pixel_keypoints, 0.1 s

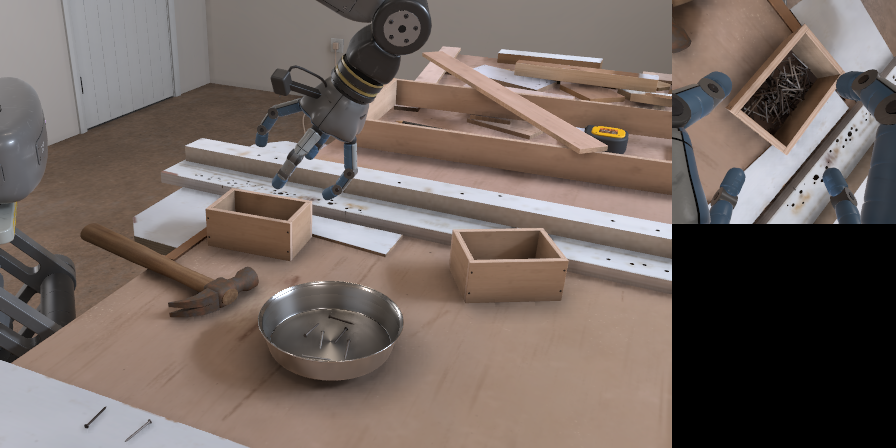R -50 -75 894, -53 67 51, 32 -40 86, 92, tips 0 -53 123, 53 0 123, 0 53 123, -53 0 123. Camera 442, 2 -90 -43

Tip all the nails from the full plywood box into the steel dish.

R510310509442439508476393511t500500500i500500500m500500500r500500500
